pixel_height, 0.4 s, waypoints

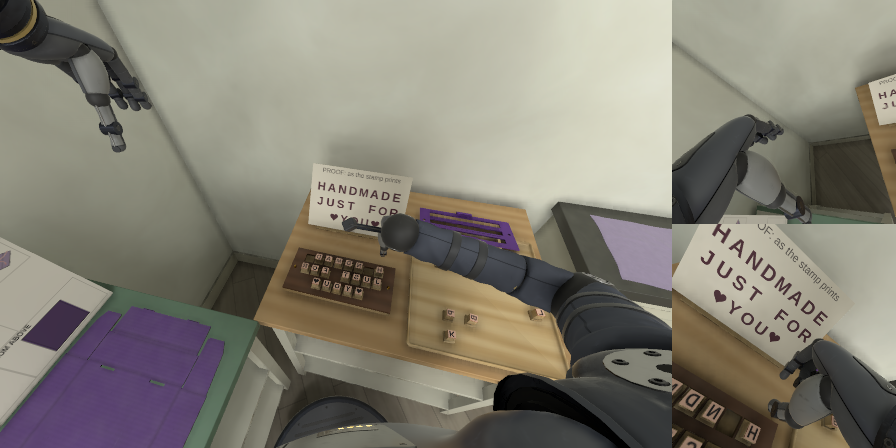R 132 582 409, 0 100 1, 23 -1 97, 18, tips 15 24 125, 15 70 126, 7 43 74, -10 41 65, -22 39 59. L -300 191 357, 0 100 0, 21 0 -98, 96, tips 15 12 123, 21 -106 124, 4 -106 125, -13 -107 122, -28 -104 102. Base. Camera 666, 0 77 64, 100 0 0

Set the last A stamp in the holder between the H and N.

R438241080500494500499t500500500i500500500m500500500r500499501l501500500 L128119474 B500500500
